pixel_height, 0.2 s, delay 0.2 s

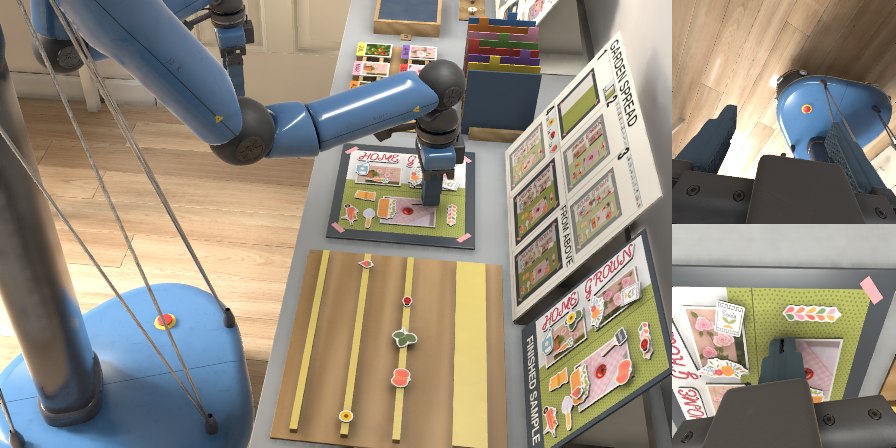R 161 931 1103, 0 100 0, 8 0 -100, 3. L -205 917 1457, 0 100 0, 23 0 -97, 94. Base. Camera 953, 0 67 74, 100 0 0

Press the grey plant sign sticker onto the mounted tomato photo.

R430192035500500500540 L233076036 B500500500
